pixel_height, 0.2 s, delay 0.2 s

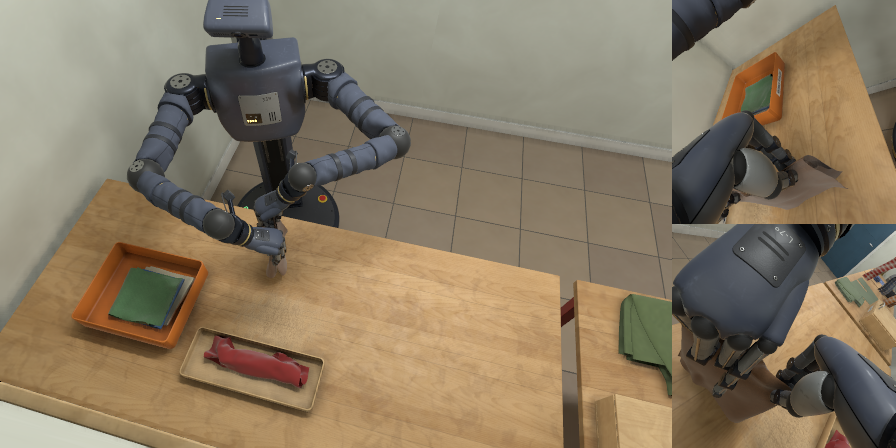R -188 1043 568, 0 100 0, 99 0 15, 0, tips 15 36 126, 22 51 126, 4 49 127, -12 47 121, -28 49 109. L -202 1043 677, 0 100 0, 99 0 16, 1, tips 14 -32 125, 20 -47 124, 4 -48 126, -13 -47 122, -28 -90 109. Base. Camera 1219, -1 85 53, 100 1 0

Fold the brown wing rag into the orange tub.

R272251206500502500500t501520493i498488496m501494497r500500500l500501500 L271217207500502500499t502480494i500505498m500505497r500501500l500500500 B500500500
